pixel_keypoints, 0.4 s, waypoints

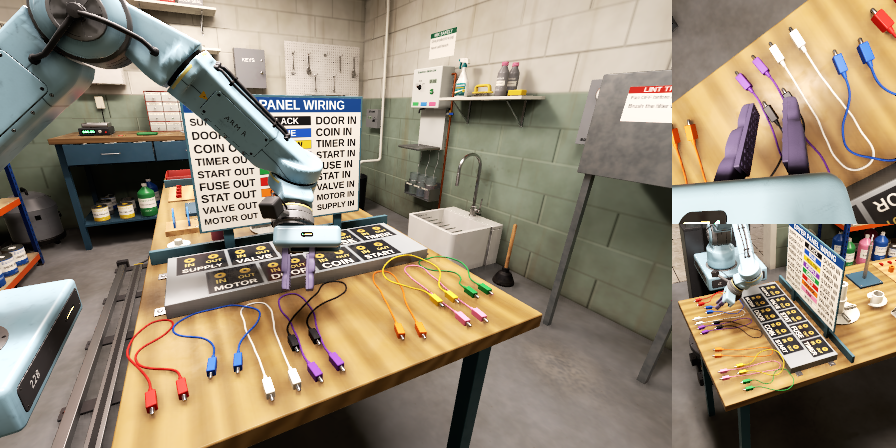R -69 89 480, 1 93 -38, -100 0 -3, 23. Base. Camera 358, 1 -94 -35

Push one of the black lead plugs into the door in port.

R454526606478615597452623576 B500500500
